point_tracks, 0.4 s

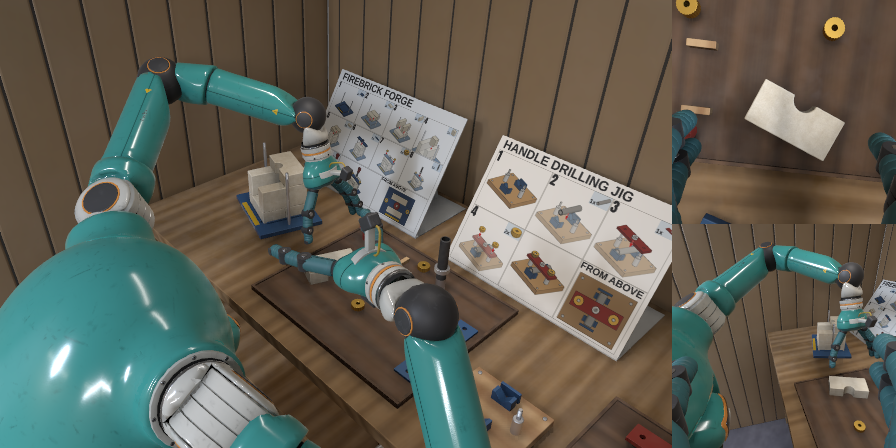R -16 18 910, -51 -37 78, 86 -28 43, 126, tips 0 -75 146, 12 74 147, -12 74 147. L -6 -4 1348, 21 90 38, -70 41 -59, 126, tips 0 73 146, 12 -72 147, -12 -71 147. Base. Camera 895, 0 -82 -57
0: (370.5, 271.5, 0.817)
1: (278.3, 251.1, 0.879)
2: (366.9, 221.5, 0.942)
3: (0.000, -0.075, 0.146)
4: (0.012, 0.074, 0.147)
5: (-0.012, 0.074, 0.147)
10: (319.6, 168.4, 1.303)
11: (307.0, 235.9, 1.305)
12: (355.3, 207.6, 1.391)
13: (0.000, 0.073, 0.146)
14: (0.012, -0.072, 0.147)
15: (-0.012, -0.071, 0.147)
base: (0.000, 0.000, 0.000)

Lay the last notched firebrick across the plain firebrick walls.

0: (370.1, 271.2, 0.817)
1: (277.9, 250.8, 0.879)
2: (366.6, 221.2, 0.942)
10: (319.2, 177.1, 1.333)
11: (298.7, 240.9, 1.338)
12: (358.6, 221.5, 1.396)
14: (0.012, -0.071, 0.147)
15: (-0.012, -0.072, 0.147)
